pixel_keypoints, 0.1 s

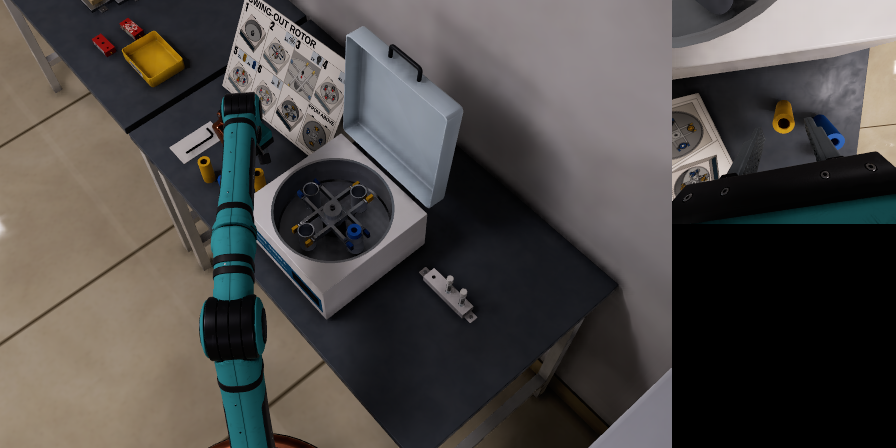R -204 -144 1963, 5 51 86, -70 63 -33, 56. Base. Camera 1709, -5 -51 -86

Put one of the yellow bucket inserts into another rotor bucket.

R413379510 B500500500
